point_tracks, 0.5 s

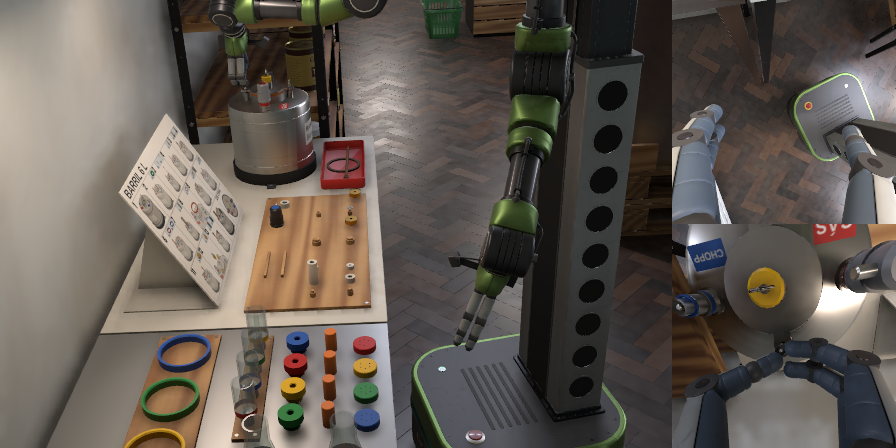R -244 -363 2046, 6 85 51, -9 52 -85, 1, tips 0 -10 129, 12 10 130, -12 6 130. L 259 169 1471, -20 74 65, 35 -56 75, 126, tips 0 75 145, 12 -74 147, -12 -74 147. Base. Camera 868, -6 -88 -47
0: (235.5, 38.8, 1.984)
1: (242.2, 82.3, 2.054)
2: (240.7, 85.1, 2.037)
3: (0.000, -0.010, 0.129)
4: (0.012, 0.010, 0.130)
5: (-0.012, 0.006, 0.130)
10: (494.0, 268.6, 1.394)
11: (481.0, 288.9, 1.526)
12: (463.9, 339.5, 1.417)
13: (0.000, 0.075, 0.145)
14: (0.012, -0.074, 0.147)
15: (-0.012, -0.074, 0.147)
base: (0.000, 0.000, 0.000)

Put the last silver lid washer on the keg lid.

0: (235.6, 38.8, 1.984)
1: (243.0, 81.0, 2.062)
2: (240.1, 86.5, 2.029)
3: (0.000, -0.018, 0.130)
4: (0.012, 0.017, 0.130)
5: (-0.012, 0.018, 0.131)
10: (493.9, 268.6, 1.394)
11: (481.0, 289.0, 1.526)
12: (463.8, 339.5, 1.417)
